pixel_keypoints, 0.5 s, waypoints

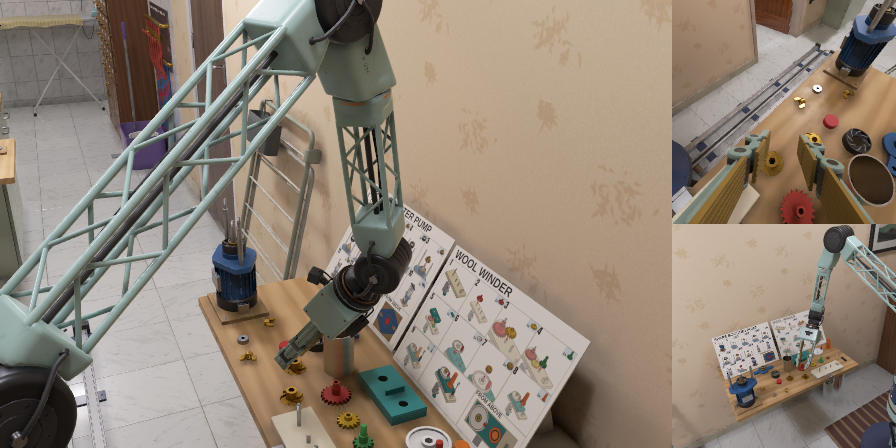R -86 263 1405, -50 58 64, 57 -34 75, 46. Base. Camera 913, 0 -92 -40

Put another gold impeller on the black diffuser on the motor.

R490668495451725492469701493 B500500500
